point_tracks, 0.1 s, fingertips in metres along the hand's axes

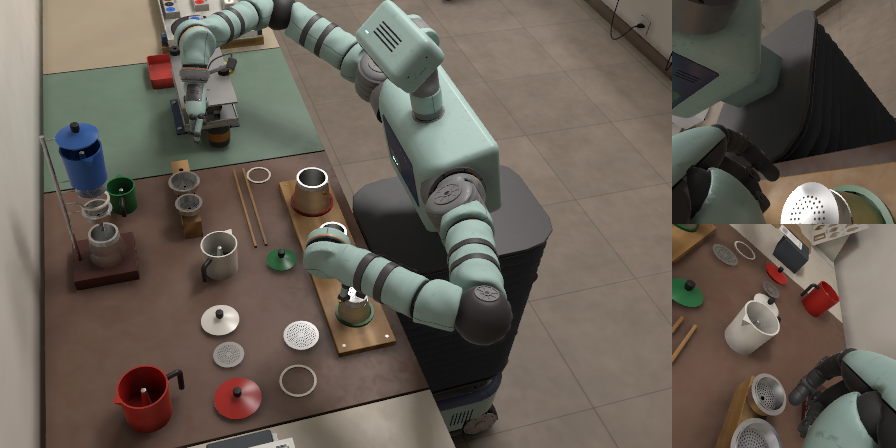R -302 -203 1598, -3 70 71, -4 71 -71, 36, tips 13 6 95, 13 73 95, 5 37 62. L 41 126 1410, -5 71 70, -56 56 -61, 38, tips 13 -5 95, 12 -74 96, 5 -37 62. Base. Camera 1177, 4 -71 -70
0: (194.8, 87.6, 1.513)
1: (202.7, 124.9, 1.618)
2: (198.3, 140.3, 1.578)
3 thumb: (0.013, 0.006, 0.095)
4 index: (0.013, 0.073, 0.095)
5 middle: (0.005, 0.037, 0.062)
10: (359.9, 245.1, 1.326)
11: (347.6, 296.1, 1.393)
12: (363.5, 277.9, 1.428)
13 thumb: (0.013, -0.005, 0.095)
14 index: (0.012, -0.074, 0.096)
15 middle: (0.005, -0.037, 0.062)
base: (0.000, 0.000, 0.000)

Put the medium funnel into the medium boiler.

0: (189.2, 109.5, 1.496)
1: (197.8, 146.0, 1.601)
2: (191.7, 162.0, 1.561)
3 thumb: (0.013, 0.005, 0.094)
4 index: (0.012, 0.073, 0.095)
10: (357.9, 239.0, 1.307)
11: (346.5, 291.5, 1.373)
12: (360.8, 272.3, 1.410)
13 thumb: (0.013, -0.004, 0.095)
14 index: (0.012, -0.073, 0.096)
15 middle: (0.005, -0.036, 0.063)
